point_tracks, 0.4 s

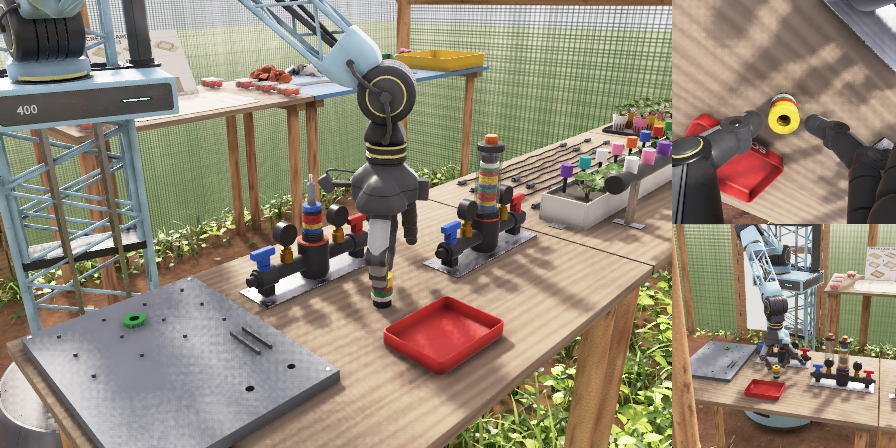R 75 70 921, 1 93 38, 24 -37 90, 42, tips 0 -34 176, 30 117 163, 0 32 178, -30 116 164. Camera 459, -2 -93 -37
0: (384.1, 195.7, 0.876)
1: (379.1, 275.8, 0.894)
2: (385.5, 258.8, 0.949)
3: (0.000, -0.034, 0.176)
4: (0.030, 0.117, 0.163)
5: (0.000, 0.032, 0.178)
6: (-0.030, 0.116, 0.164)

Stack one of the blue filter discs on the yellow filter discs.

0: (379.6, 145.5, 0.853)
1: (377.6, 229.2, 0.868)
2: (378.6, 213.8, 0.928)
4: (0.030, 0.125, 0.157)
6: (-0.030, 0.124, 0.157)
